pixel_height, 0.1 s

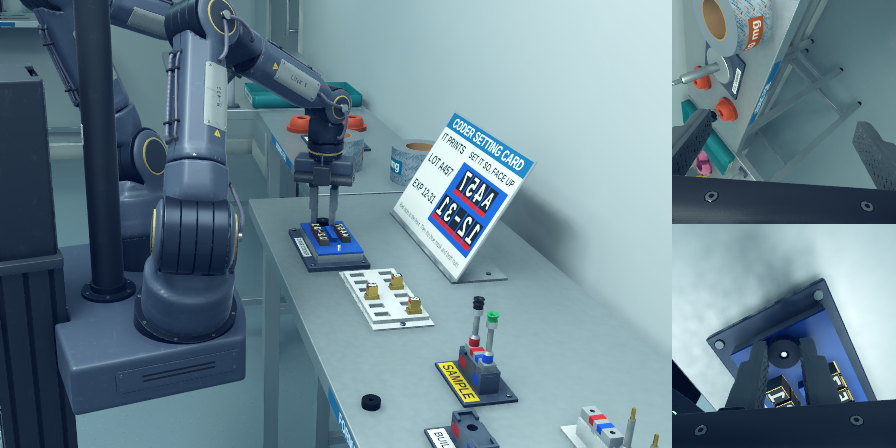R -1 558 1501, 0 100 0, 99 0 -15, 24. L -198 394 1794, 34 71 62, -62 66 -42, 110. Base. Camera 602, 1 36 93, 100 -4 0

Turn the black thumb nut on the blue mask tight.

R322216043500500500515 L238096208500500500500
